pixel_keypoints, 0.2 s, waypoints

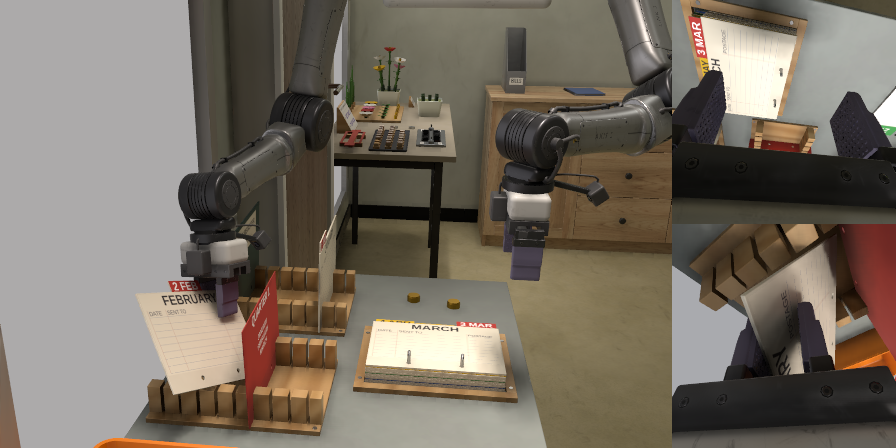R -182 129 1112, 6 100 7, 87 -2 -50, 26. L 264 47 1027, 0 94 33, -12 32 -94, 94. Camera 593, 0 -95 -32

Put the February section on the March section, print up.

R378503498371617499397619496 L690427500
